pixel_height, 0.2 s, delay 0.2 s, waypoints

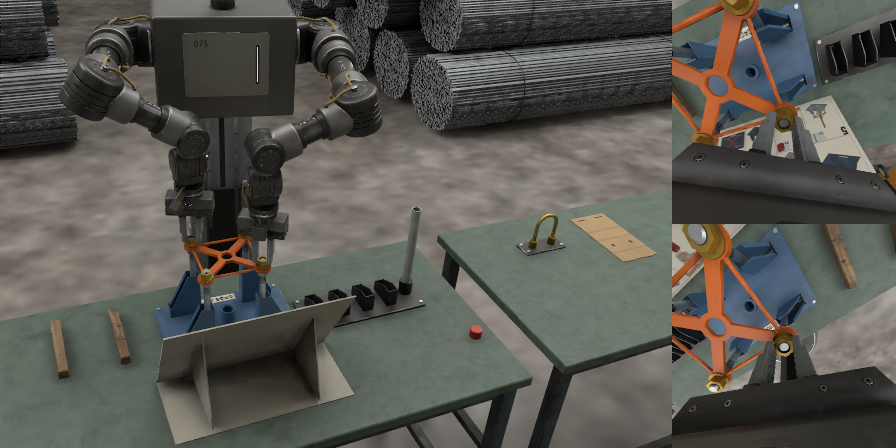R -291 988 1459, 0 100 0, -100 0 -4, 24. L -110 989 1387, 0 100 0, 99 0 -15, 23. Base. Camera 1230, 4 54 84, 100 -7 0

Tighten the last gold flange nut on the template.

R191235243500574500477 L262257241500575500477 B499500500
